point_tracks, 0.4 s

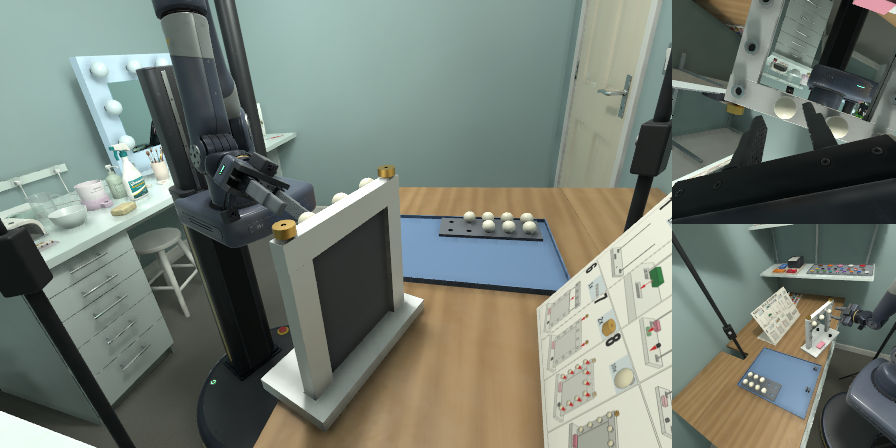R -69 -20 510, 68 49 -54, 53 17 83, 44. Base. Camera 454, -12 -90 -43
0: (244.5, 175.8, 0.575)
1: (273.7, 204.6, 0.483)
2: (301.9, 213.6, 0.536)
base: (0.000, 0.000, 0.000)

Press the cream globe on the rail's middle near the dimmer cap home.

0: (247.7, 158.9, 0.563)
1: (276.8, 192.4, 0.476)
2: (297.5, 210.4, 0.532)
